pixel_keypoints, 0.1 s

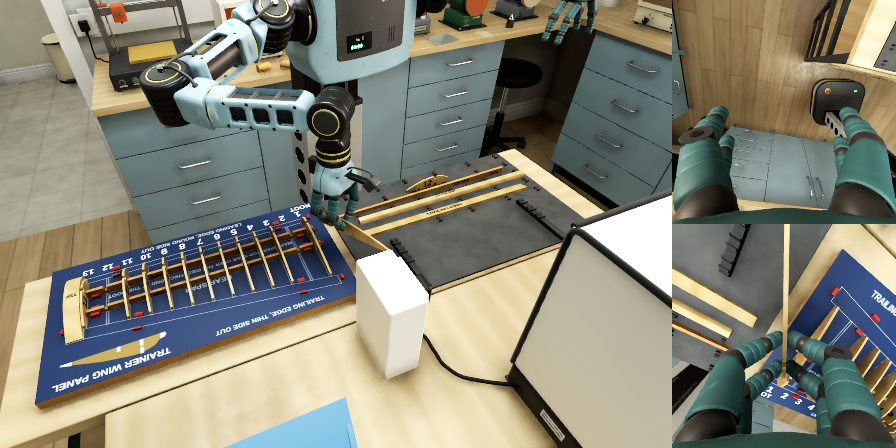R 1 -11 820, 4 76 65, -58 55 -60, 0, tips 18 -6 131, 19 8 131, -19 7 131, -19 -7 131. L 609 -503 1110, 3 75 66, -83 38 -40, 112, tips 19 66 131, 19 -66 131, -19 -66 131, -19 66 131. Base. Camera 1482, -3 -75 -66

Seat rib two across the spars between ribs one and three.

R474410508482484506474491509t500512494i500481490m500483490r500518490 L745142500713222500744207500 B500500500
